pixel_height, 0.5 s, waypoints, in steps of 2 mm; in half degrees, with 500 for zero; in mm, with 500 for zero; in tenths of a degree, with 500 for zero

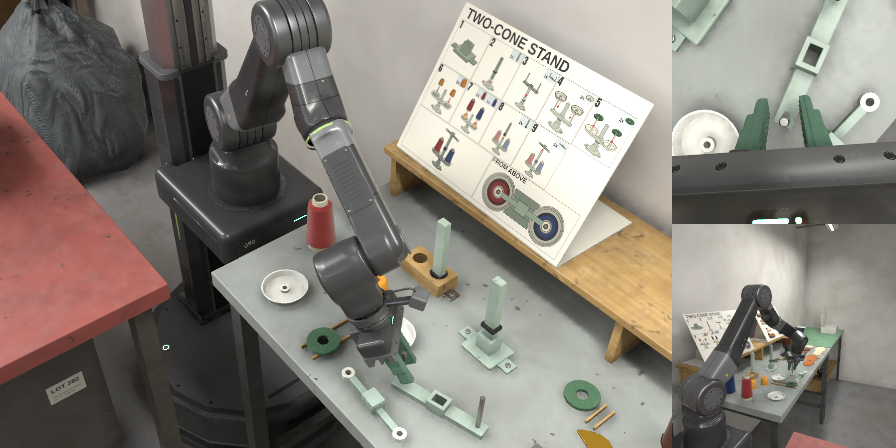R 106 1038 829, 45 89 -8, -16 0 -99, 29. Base. Camera 1888, 0 66 75, 100 1 0

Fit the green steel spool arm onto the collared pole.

R406366425500500500476 B500500500
